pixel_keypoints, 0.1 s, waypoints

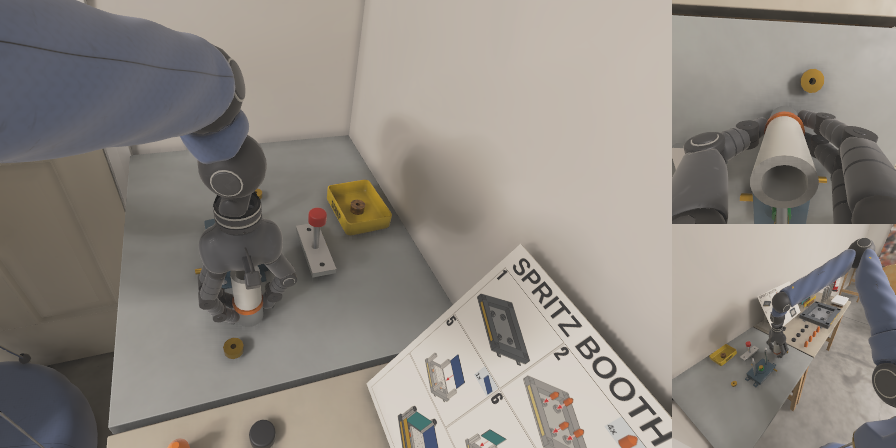R -139 124 649, -8 73 68, -95 14 -26, 34, tips 0 -30 176, 15 26 178, -15 25 178. Base. Camera 578, 8 -73 -68

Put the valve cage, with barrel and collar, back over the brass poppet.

R406534494424608491399615497t500519494i500486495m500486495 B500500501
